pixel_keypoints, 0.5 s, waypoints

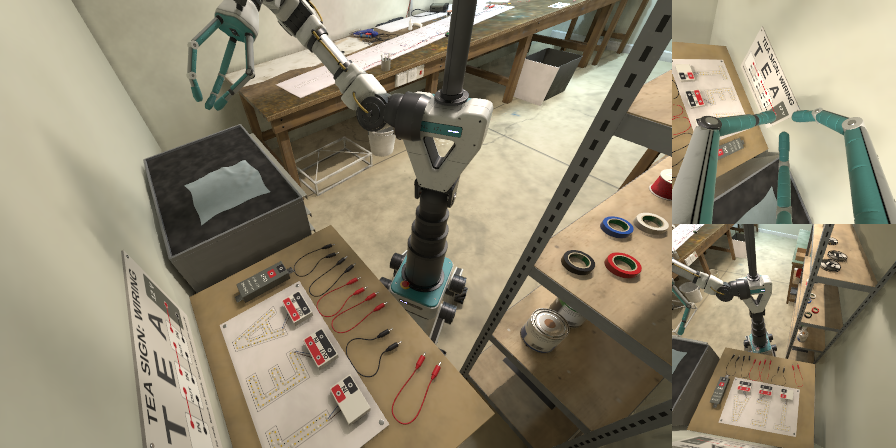R -247 -239 595, -33 94 -1, -93 -33 15, 25, tips 0 -19 200, 16 9 200, -16 10 200. Base. Camera 835, -11 -69 -72

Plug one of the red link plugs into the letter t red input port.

R383304615385381586372387621t500500499i500500500m500500500
